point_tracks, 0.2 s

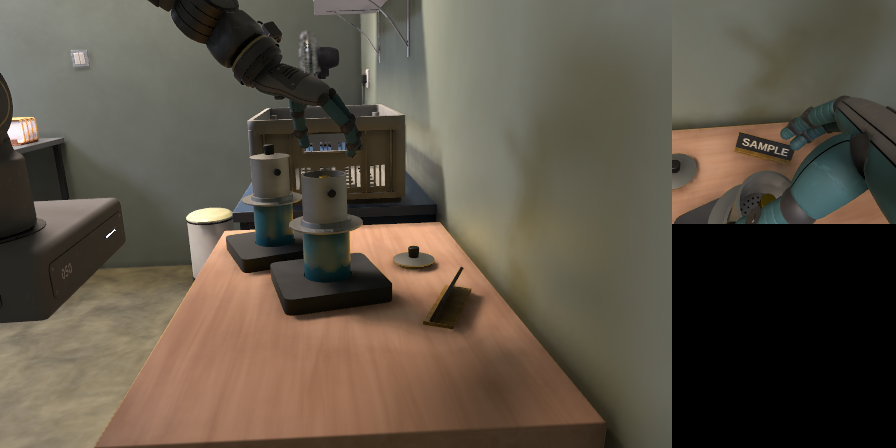R -10 -104 675, 31 77 56, 76 15 -63, 72, tips 12 -3 104, 17 82 105, 3 81 106. Base. Camera 282, -3 -96 -27
0: (293.8, 52.5, 0.607)
1: (301.4, 139.5, 0.704)
2: (355.7, 143.6, 0.645)
3: (0.012, -0.003, 0.104)
4: (0.017, 0.082, 0.105)
5: (0.003, 0.081, 0.106)
base: (0.000, 0.000, 0.000)

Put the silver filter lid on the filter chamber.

0: (293.8, 52.7, 0.607)
1: (302.9, 139.7, 0.702)
2: (353.8, 143.6, 0.647)
3: (0.013, -0.006, 0.104)
4: (0.015, 0.085, 0.105)
5: (0.004, 0.056, 0.096)
